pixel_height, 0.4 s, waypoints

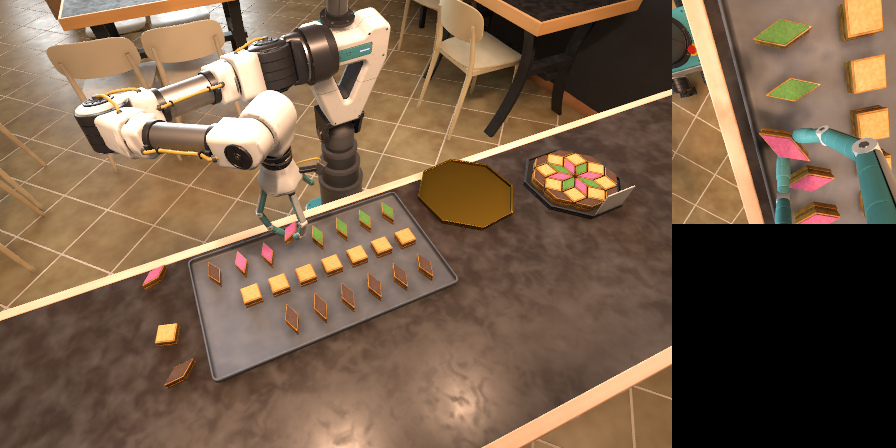R -126 675 552, 0 100 0, -32 0 -95, 103, tips 0 -138 177, 16 8 201, -16 8 201. Base. Camera 721, -3 77 64, 100 4 0

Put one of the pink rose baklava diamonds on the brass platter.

R337210075500448500485t500501500i497499499m503499499 B500500500
